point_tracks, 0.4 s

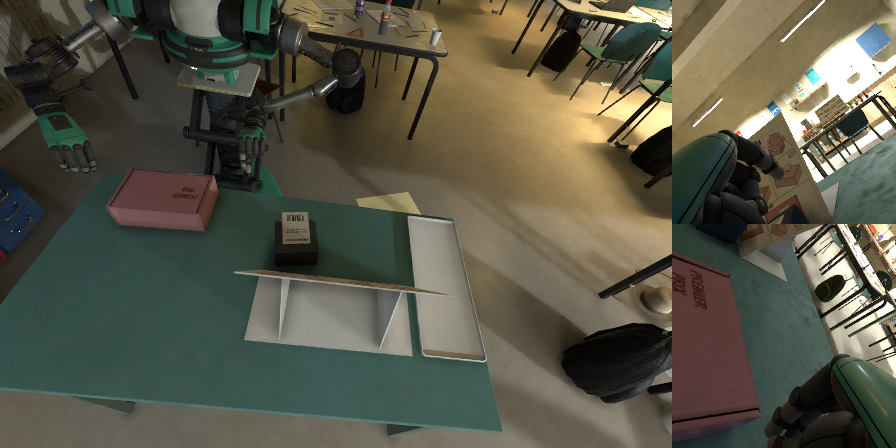R -650 -150 795, -16 73 66, 75 53 -40, 0, tips 14 43 124, 21 53 126, 4 51 125, -12 51 122, -28 53 109. L -270 -171 910, -3 100 7, -14 -7 99, 51, tips 15 -2 125, 15 -92 126, 6 -43 74, -10 -40 66, -22 -39 60. Base. Camera 1557, 13 -61 -78
0: (68.0, 122.2, 0.715)
1: (85.7, 164.0, 0.799)
2: (88.9, 167.4, 0.791)
3: (0.014, 0.043, 0.124)
4: (0.021, 0.053, 0.126)
5: (0.004, 0.051, 0.125)
6: (-0.012, 0.051, 0.122)
7: (-0.028, 0.053, 0.109)
10: (245.5, 125.5, 0.902)
11: (247.1, 167.5, 0.945)
12: (243.4, 164.8, 0.875)
13: (0.015, -0.002, 0.125)
14: (0.015, -0.092, 0.126)
15: (0.006, -0.043, 0.074)
16: (-0.010, -0.040, 0.066)
17: (-0.022, -0.039, 0.060)
base: (0.000, 0.000, 0.000)

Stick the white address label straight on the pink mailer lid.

0: (75.4, 121.5, 0.727)
1: (95.4, 161.6, 0.816)
2: (96.0, 165.6, 0.805)
3: (0.015, 0.046, 0.123)
4: (0.021, 0.050, 0.125)
7: (-0.028, 0.052, 0.109)
10: (270.2, 132.3, 0.920)
11: (270.8, 173.5, 0.946)
12: (269.7, 169.5, 0.886)
13: (0.015, -0.009, 0.124)
14: (0.015, -0.085, 0.126)
15: (0.006, -0.044, 0.074)
17: (-0.021, -0.039, 0.060)
